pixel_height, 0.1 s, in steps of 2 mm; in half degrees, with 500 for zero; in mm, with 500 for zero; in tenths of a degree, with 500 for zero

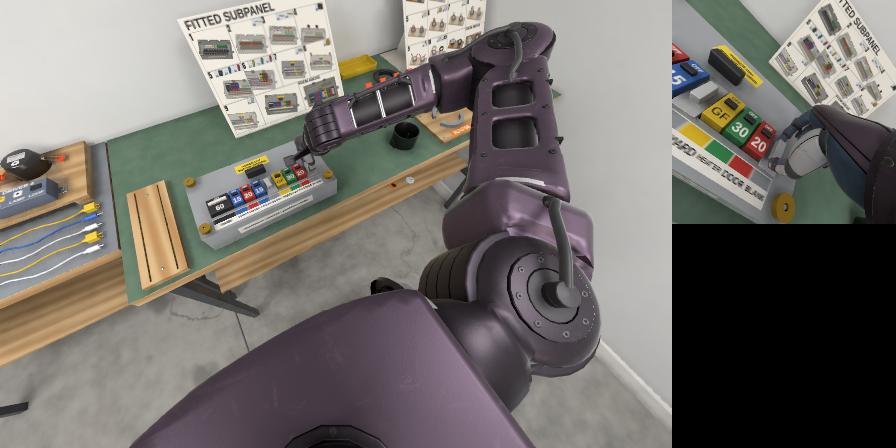R -73 444 410, 2 100 0, -49 0 87, 12, tips 13 23 105, 15 57 105, 6 38 53, -9 36 47, -19 35 43. Base. Camera 1375, 0 88 47, 100 0 0

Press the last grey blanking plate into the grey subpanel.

R307163467500500500488t500501500i499500500m500500500r500500500l500500500 B500500500
